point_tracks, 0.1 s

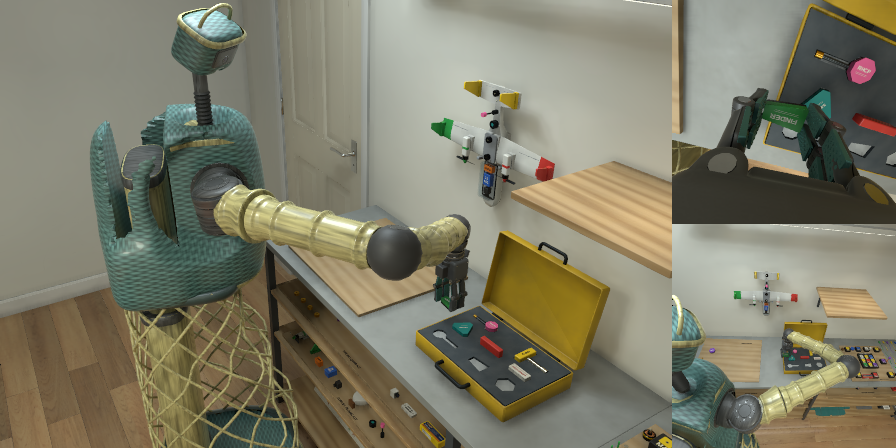R 332 220 1851, 2 89 46, 54 38 -75, 51. Base. Camera 1188, -2 -89 -46
0: (451.1, 262.9, 1.796)
1: (440.2, 292.4, 1.878)
2: (456.6, 303.8, 1.825)
base: (0.000, 0.000, 0.000)

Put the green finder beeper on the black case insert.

0: (458.7, 272.7, 1.750)
1: (448.6, 303.4, 1.828)
2: (463.2, 313.8, 1.782)
